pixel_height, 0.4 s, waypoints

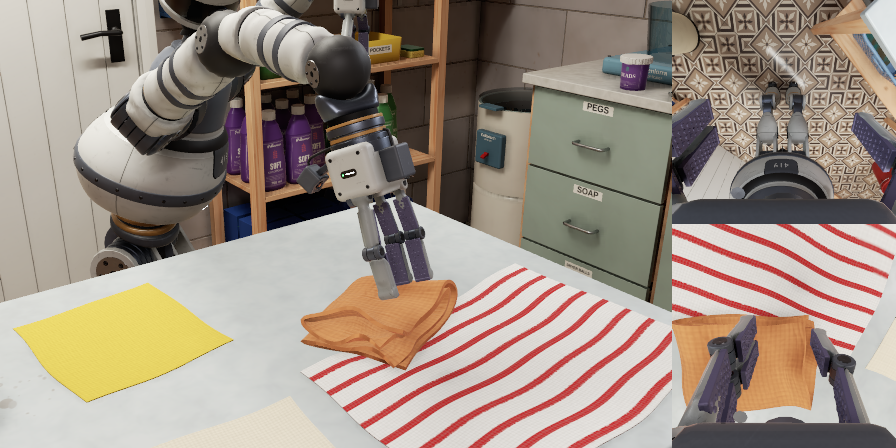R 65 364 745, 28 92 -29, -49 -13 -86, 52. L 26 255 1390, 0 100 0, -16 0 -99, 120. Camera 451, 0 38 93, 100 1 0

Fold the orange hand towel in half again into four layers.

R394275089519548479476 L351064196
